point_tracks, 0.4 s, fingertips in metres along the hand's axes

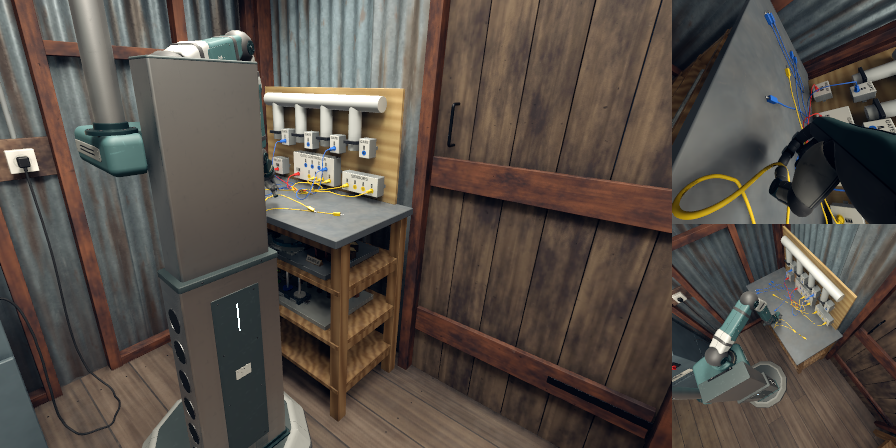R -244 -113 1507, 39 82 42, -21 -37 91, 0, tips 18 35 107, 20 50 108, 6 44 66. Base. Camera 1325, 1 -93 -35
0: (262.7, 170.5, 1.457)
1: (276.5, 196.6, 1.498)
2: (276.2, 195.2, 1.516)
3 thumb: (0.018, 0.035, 0.107)
4 index: (0.020, 0.050, 0.108)
5 middle: (0.006, 0.044, 0.066)
base: (0.000, 0.000, 0.000)

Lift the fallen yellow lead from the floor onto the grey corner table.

0: (260.3, 176.7, 1.472)
1: (274.9, 201.8, 1.515)
2: (274.4, 200.3, 1.534)
3 thumb: (0.018, 0.038, 0.105)
4 index: (0.020, 0.047, 0.107)
